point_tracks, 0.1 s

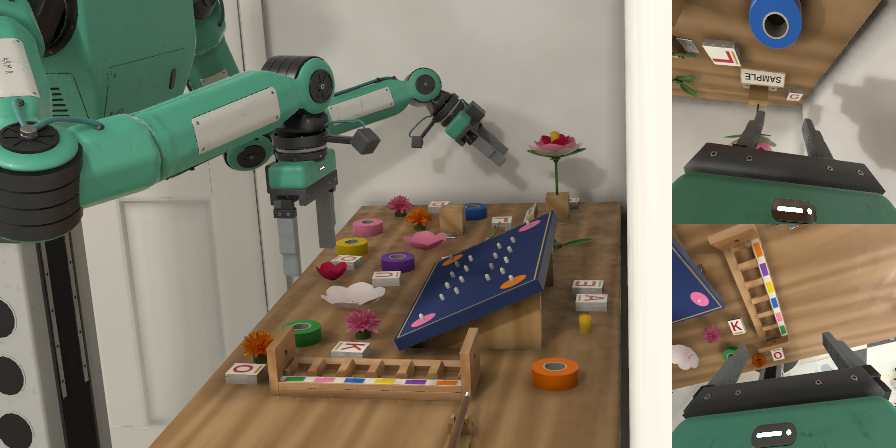R -32 35 1395, 8 97 25, -34 26 -90, 110. L 330 -140 2254, 77 64 8, 20 -36 91, 56. Base. Camera 578, -8 -97 -25
0: (301.3, 156.3, 1.365)
1: (327.3, 236.6, 1.454)
2: (289.7, 266.2, 1.336)
10: (453.7, 114.9, 2.244)
11: (500.2, 147.7, 2.288)
12: (497.7, 159.0, 2.219)
base: (0.000, 0.000, 0.000)

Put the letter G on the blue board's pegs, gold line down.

0: (301.4, 156.7, 1.365)
1: (327.3, 236.9, 1.454)
2: (289.7, 266.6, 1.336)
10: (467.3, 125.2, 2.266)
11: (513.0, 156.9, 2.312)
12: (514.8, 165.1, 2.240)
